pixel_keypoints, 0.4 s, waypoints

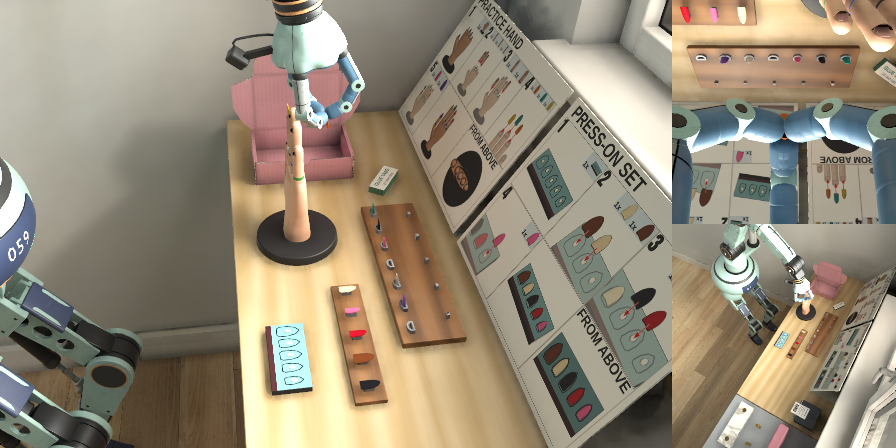R -15 -142 935, 19 75 64, 35 -65 67, 2, tips 0 -9 133, 8 5 133, -8 5 133. Camera 747, 2 -78 -62

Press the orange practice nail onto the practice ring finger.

R437195544453320543458309539t500500500i498499499m502499499
